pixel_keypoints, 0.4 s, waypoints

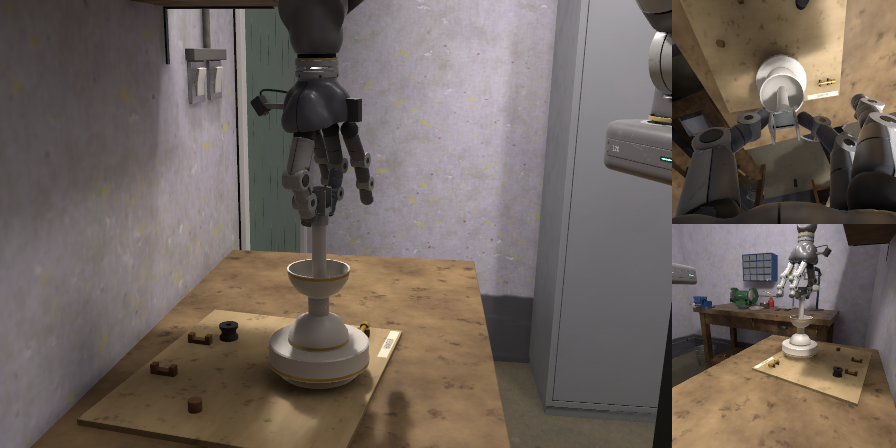R -24 -28 980, 1 96 27, 46 -24 85, 36, tips 0 -31 176, 30 95 176, 0 28 179, -30 95 176. Camera 482, 1 -97 -24

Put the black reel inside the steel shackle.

R481340499470475491495458506t500490500i500526483m500511499r500527483
